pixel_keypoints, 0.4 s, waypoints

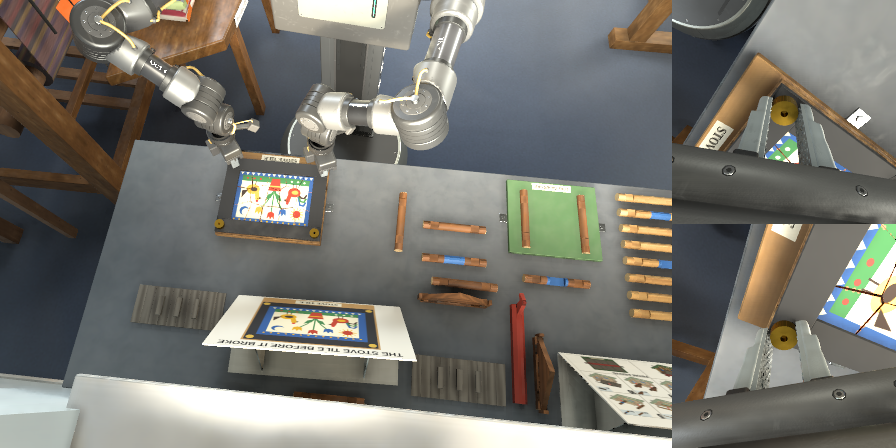R -290 -182 1267, -1 35 94, 51 81 -30, 24. L -39 -157 1260, -1 35 94, 33 89 -33, 24. Base. Camera 1179, 1 -35 -94

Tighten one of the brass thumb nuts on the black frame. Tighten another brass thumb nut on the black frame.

R387368499400394499393409500 L485382499482421501490409497 B500500500
